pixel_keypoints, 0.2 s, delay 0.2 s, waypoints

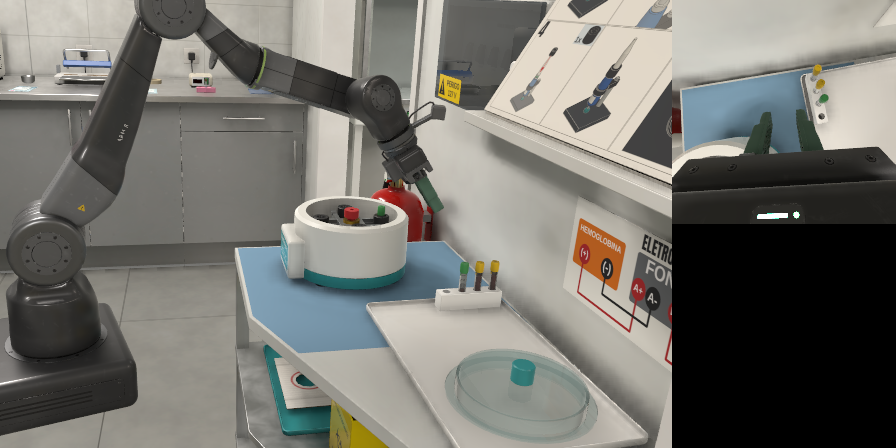R 179 -41 1234, 51 79 34, 14 32 -94, 29. Base. Camera 532, 5 -95 -32

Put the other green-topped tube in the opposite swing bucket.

R594434463624508461631521459 B500500500
